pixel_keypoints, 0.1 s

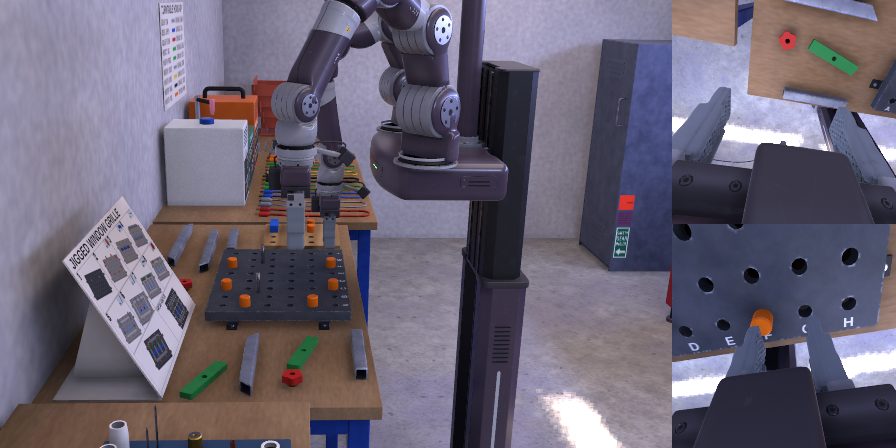R -18 41 1907, -2 96 29, -4 -29 96, 40. L -70 14 1295, -1 96 29, -4 -30 95, 94. Base. Camera 692, 2 -96 -29

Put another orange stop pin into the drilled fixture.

R490445525489516525489505525 L459409501460496500459525500 B500500500
